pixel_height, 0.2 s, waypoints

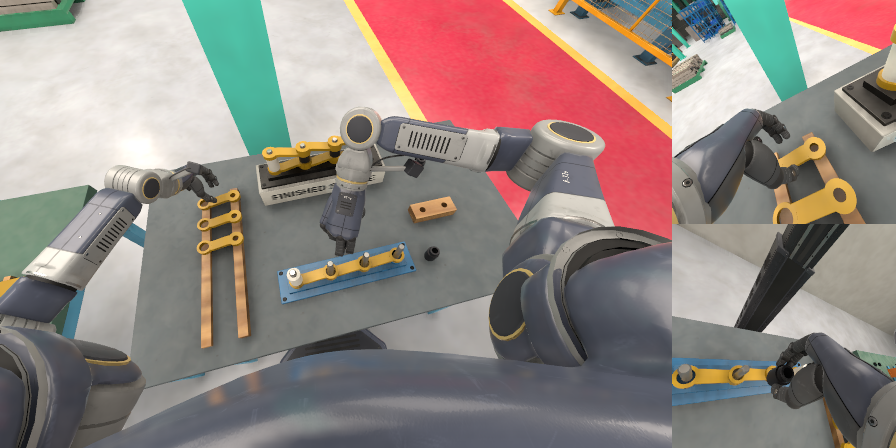R 29 500 225, 1 100 0, -28 1 -96, 26, tips 15 26 124, 23 66 126, 6 66 125, -10 42 57, -22 42 52. L -358 590 419, 24 97 5, 24 0 -97, 43, tips 15 -18 124, 23 -75 125, 6 -76 125, -10 -40 66, -21 -39 60. Base. Head -9 62. Camera 659, 0 88 47, 100 0 0

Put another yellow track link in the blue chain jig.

R334246174499500501486t501511498i499495499m500495498r500500500l501499501 L212190069501502500501t499500500i500500500m500500500r500500500l500500500 B500500500 E498498
